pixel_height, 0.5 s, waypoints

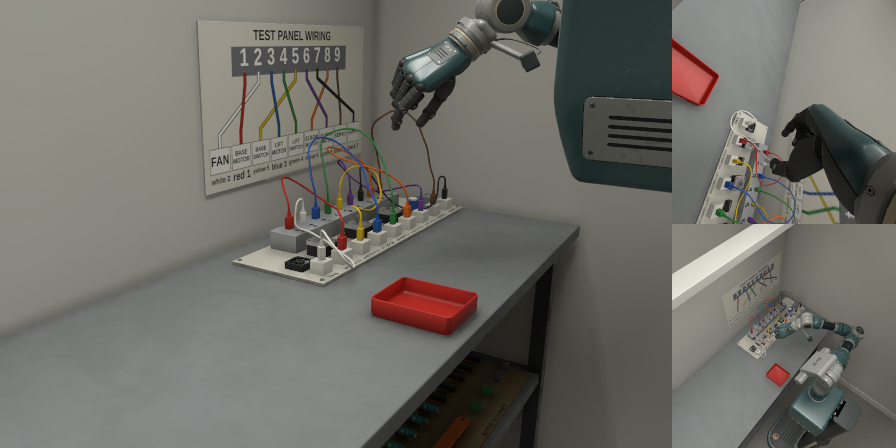R 122 131 1058, -32 85 41, -78 1 -62, 25, tips 15 19 124, 15 75 125, 6 43 74, -10 41 66, -21 39 60. Base. Camera 399, 0 28 96, 100 -1 0

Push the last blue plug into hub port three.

done
